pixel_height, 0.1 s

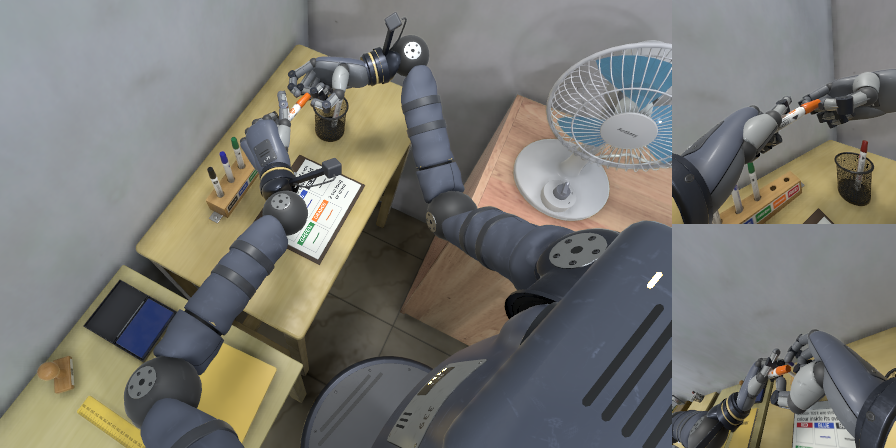R -38 615 541, -58 20 -79, -80 5 59, 14, tips 17 26 107, 17 67 108, 7 44 68, -10 41 58, -21 39 53. L -81 677 536, 12 62 78, 56 60 -57, 0, tips 61 -95 82, 22 -44 67, 4 -47 63, -13 -44 55, -29 -45 53. Base. Camera 869, 3 90 44, 100 -4 0

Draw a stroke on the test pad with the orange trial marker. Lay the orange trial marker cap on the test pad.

R302101262507513499499t500500500i500501500m499500505r500500504l501500502 L280126192t500501502i500498496m500497497r500499499l500500500 B500500500
